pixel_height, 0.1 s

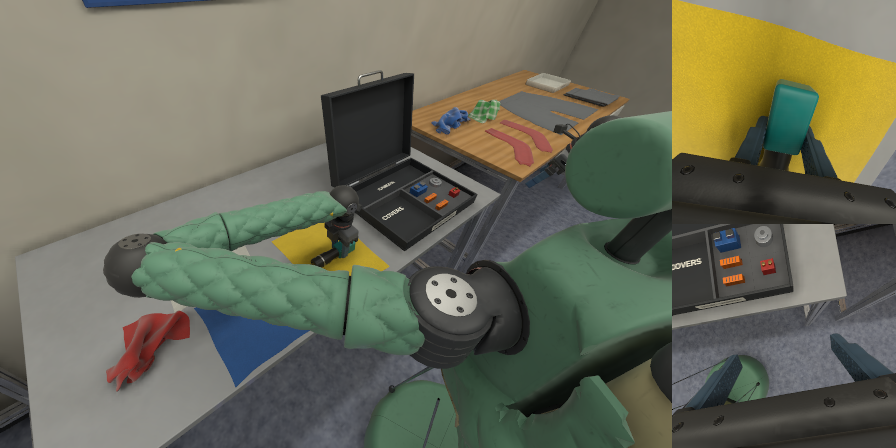R 683 538 817, -29 91 31, 74 0 68, 110. L 40 747 661, 0 100 0, 64 0 -77, 40. Base. Camera 772, 3 69 72, 100 -4 0

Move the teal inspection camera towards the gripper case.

L338249025500500500515
